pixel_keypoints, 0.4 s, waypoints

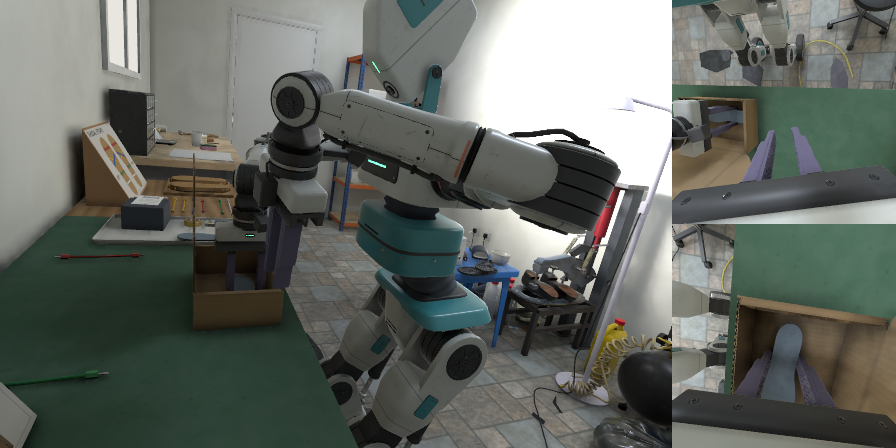R -198 160 831, -12 95 27, -93 -2 -36, 47. L -89 72 584, -20 85 48, 45 52 -73, 30. Base. Camera 422, 12 -95 -27

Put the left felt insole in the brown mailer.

R411520495426598497390600492 B500500500
